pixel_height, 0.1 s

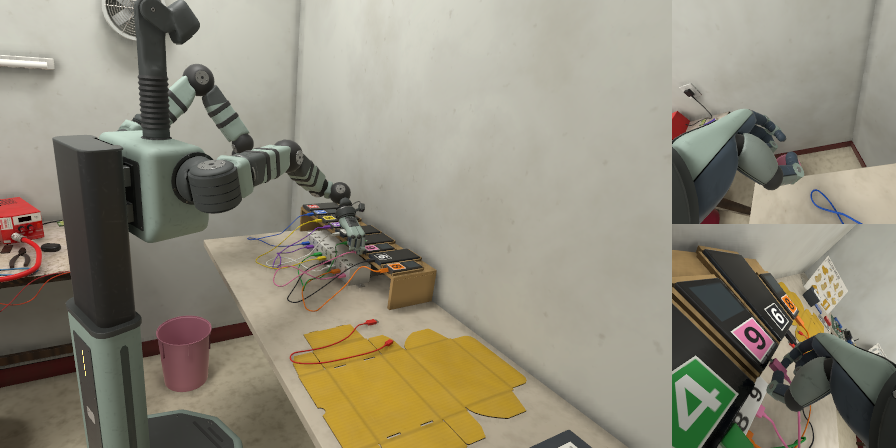R 103 541 1263, 4 100 -7, 45 -9 -89, 1, tips 16 30 90, 15 48 92, 6 38 53, -8 36 47. L -295 443 1583, 33 87 37, 75 0 -66, 11, tips 15 -23 90, 15 -56 92, 5 -37 62, -9 -34 55. Base. Camera 647, 3 33 94, 100 -8 0

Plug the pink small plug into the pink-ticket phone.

R355253106500500501499t500502499i500498499m500500500r500499501 L247187204500500500501t500500500m500500500r500500500
